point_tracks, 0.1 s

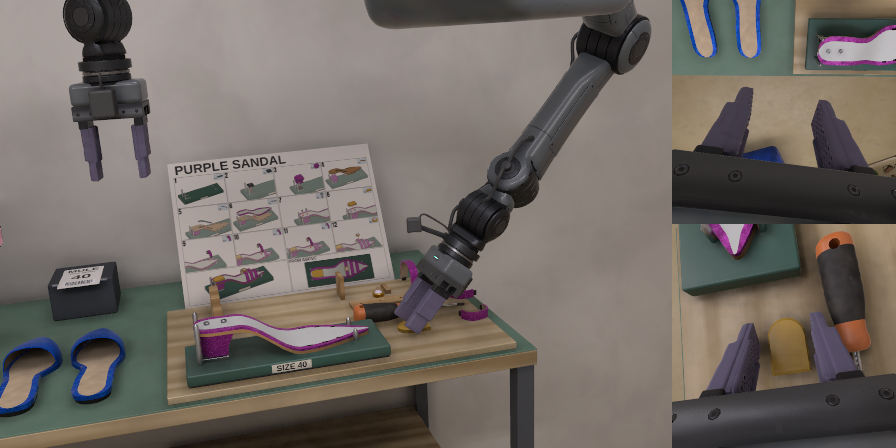R 123 157 1229, -57 82 7, -22 -23 95, 48. L -303 -77 1037, 7 96 26, 100 -7 2, 56. Base. Camera 504, -7 -96 -25
0: (450.6, 258.9, 1.221)
1: (415.1, 324.7, 1.197)
2: (402.4, 310.3, 1.261)
10: (107.0, 82.3, 1.006)
11: (146.6, 166.7, 1.038)
12: (92.5, 170.6, 1.036)
base: (0.000, 0.000, 0.000)

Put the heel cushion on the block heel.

0: (450.5, 258.8, 1.221)
1: (414.3, 323.8, 1.200)
2: (402.8, 310.9, 1.258)
10: (107.0, 82.3, 1.006)
11: (146.6, 166.7, 1.038)
12: (92.5, 170.6, 1.037)
